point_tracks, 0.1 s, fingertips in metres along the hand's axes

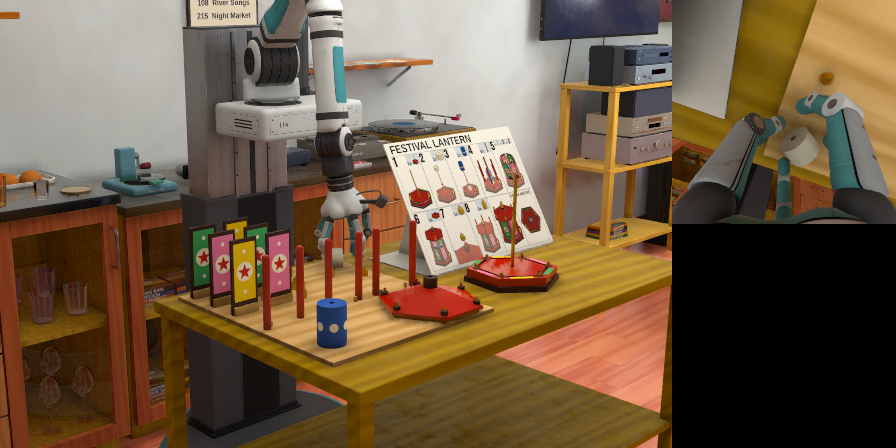R 34 63 2104, 15 96 25, -98 17 -7, 75, tips 0 -10 146, 35 -12 147, 37 51 147, -38 51 147, -27 -9 147. Base. Camera 605, 0 -97 -24
0: (342.1, 199.9, 2.074)
1: (370.8, 247.4, 2.107)
2: (329.4, 254.9, 2.101)
3 thumb: (0.000, -0.010, 0.146)
4 index: (0.035, -0.012, 0.147)
5 middle: (0.037, 0.051, 0.147)
6 ring: (-0.038, 0.051, 0.147)
7 little: (-0.027, -0.009, 0.147)
base: (0.000, 0.000, 0.000)

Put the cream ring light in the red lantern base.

0: (338.3, 198.6, 2.072)
1: (369.9, 244.4, 2.105)
2: (329.1, 254.2, 2.100)
4 index: (0.035, -0.012, 0.146)
